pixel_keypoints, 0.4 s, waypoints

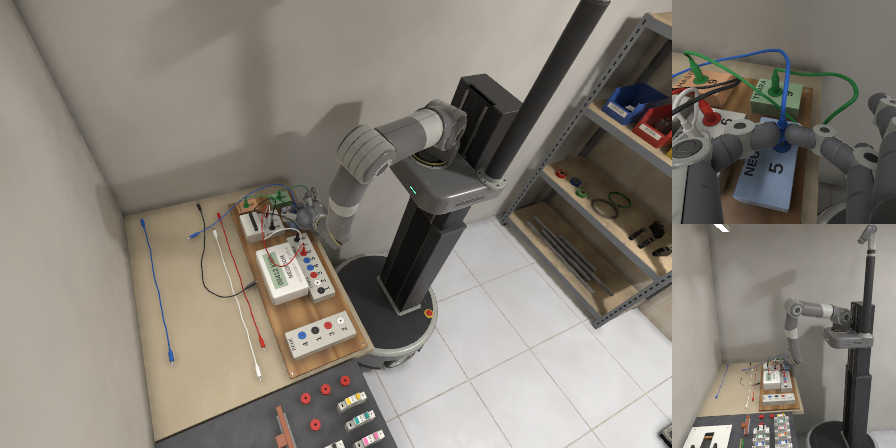R -151 -66 1359, -55 -33 76, 82 -36 44, 4, tips 0 -16 159, 30 93 177, 0 11 161, -30 94 176. Base. Camera 1952, 11 -64 -76

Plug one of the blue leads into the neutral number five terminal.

R475487503457474504460471500t500509494i500500500m500485491r500500500 B500500500
